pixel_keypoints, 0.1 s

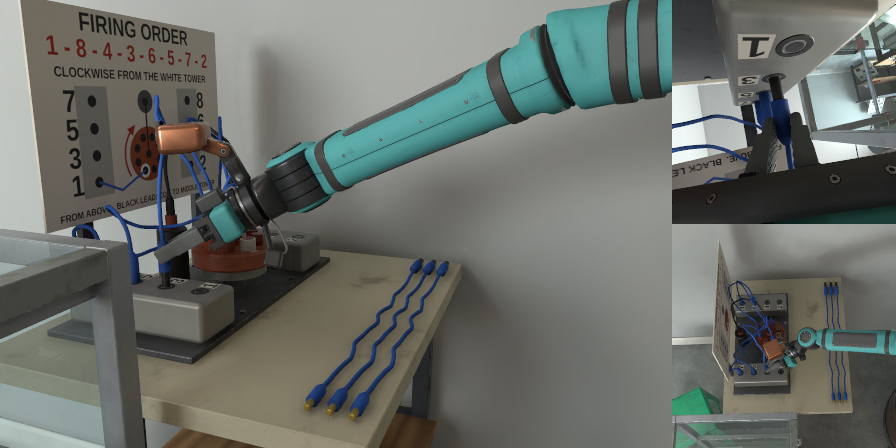R -244 40 800, -88 48 6, 6 23 -97, 15. Camera 1142, 0 -97 -22

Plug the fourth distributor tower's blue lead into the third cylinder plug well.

R403486504333542494330548512
